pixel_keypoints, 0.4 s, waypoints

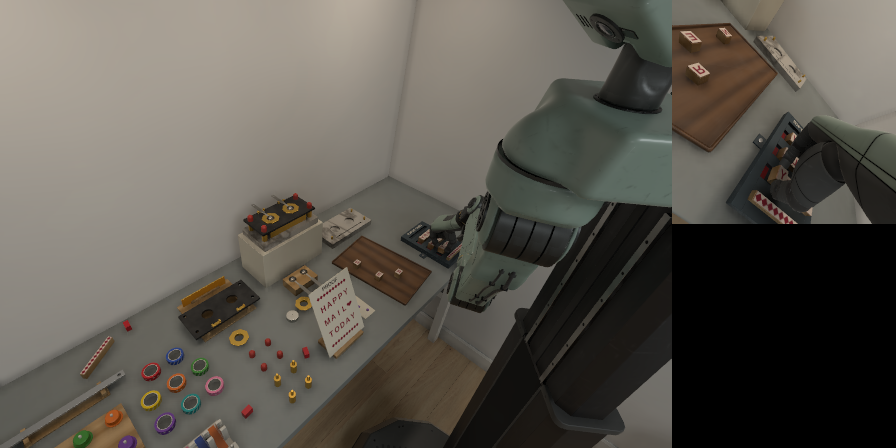R 402 85 1359, 17 73 66, -71 -37 60, 8, tips 20 38 148, 21 76 149, 8 55 76, -13 52 68. Base. Camera 931, 5 -79 -62

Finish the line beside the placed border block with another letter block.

R607500498607534504603532499t501512497i502488497m500500500r500500500 B500500500
